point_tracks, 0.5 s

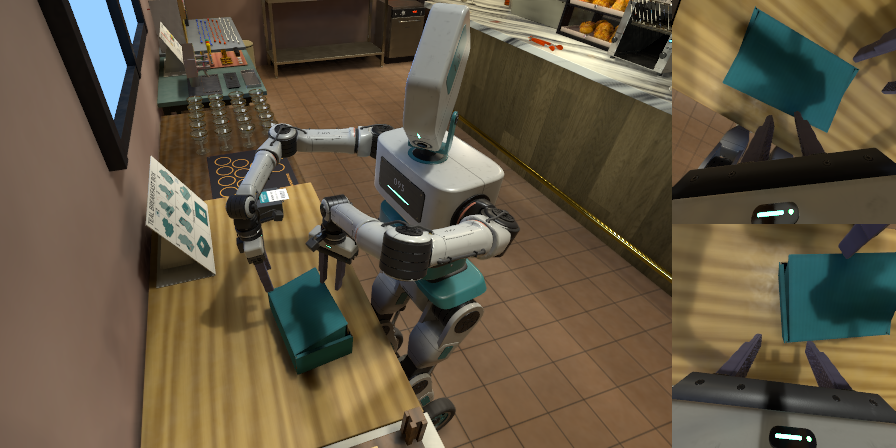R -204 157 1183, 16 78 61, 21 57 -79, 82. L -15 164 1133, -5 78 62, -86 -35 37, 38. Base. Camera 1008, 0 -77 -64
0: (255.1, 245.8, 1.110)
1: (265.3, 264.5, 1.224)
2: (268.0, 287.8, 1.143)
10: (331.9, 249.2, 1.059)
11: (321.2, 276.3, 1.144)
12: (338.7, 284.6, 1.122)
base: (0.000, 0.000, 0.000)

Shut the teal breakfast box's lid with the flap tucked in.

0: (255.5, 226.9, 1.164)
1: (277.7, 247.9, 1.260)
2: (271.4, 266.7, 1.185)
10: (317.5, 262.9, 1.067)
11: (310.2, 288.5, 1.155)
12: (327.2, 296.6, 1.132)
